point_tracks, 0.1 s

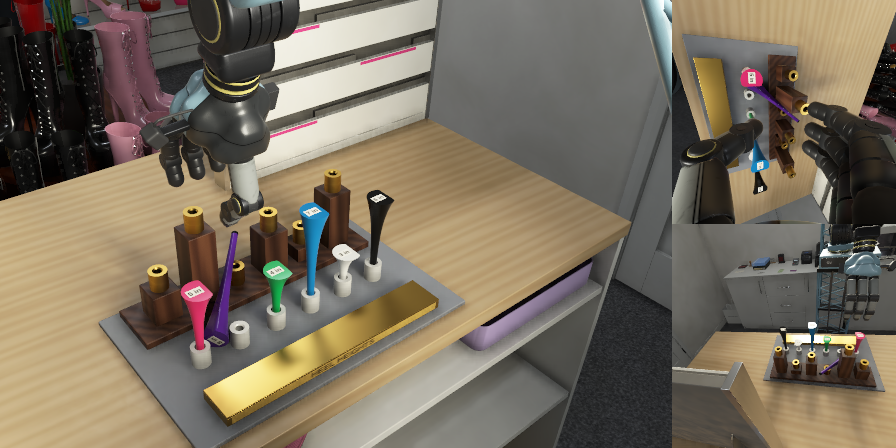R -154 -46 889, -24 59 77, -57 -73 38, 57, tips 0 -41 176, 30 39 178, 0 39 178, -30 39 178. Camera 736, 3 -82 -57
0: (223.5, 119.6, 0.796)
1: (228.2, 208.6, 0.874)
2: (197.4, 165.4, 0.903)
3: (0.000, -0.041, 0.176)
4: (0.030, 0.039, 0.178)
5: (0.000, 0.039, 0.178)
6: (-0.030, 0.039, 0.178)

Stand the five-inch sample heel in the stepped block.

0: (215.1, 155.7, 0.780)
1: (221.2, 243.8, 0.857)
2: (189.5, 198.2, 0.887)
3: (0.000, -0.042, 0.176)
4: (0.030, 0.040, 0.178)
